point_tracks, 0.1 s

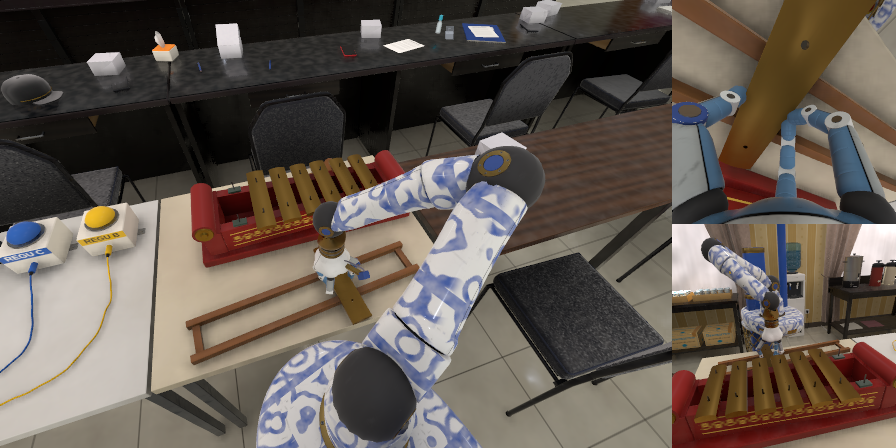R -8 156 831, 1 66 75, -90 33 -28, 34, tips 0 -53 146, 6 10 140, -6 10 140. Base. Camera 754, 0 -66 -75
0: (330.9, 255.3, 0.741)
1: (340.9, 277.5, 0.838)
2: (322.6, 285.3, 0.823)
3: (0.000, -0.053, 0.146)
4: (0.006, 0.010, 0.140)
5: (-0.006, 0.010, 0.140)
base: (0.000, 0.000, 0.000)

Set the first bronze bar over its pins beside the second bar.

0: (330.9, 254.0, 0.736)
1: (338.1, 277.8, 0.832)
2: (324.6, 283.4, 0.820)
3: (0.000, -0.013, 0.136)
4: (-0.014, -0.008, 0.122)
5: (0.014, -0.008, 0.122)
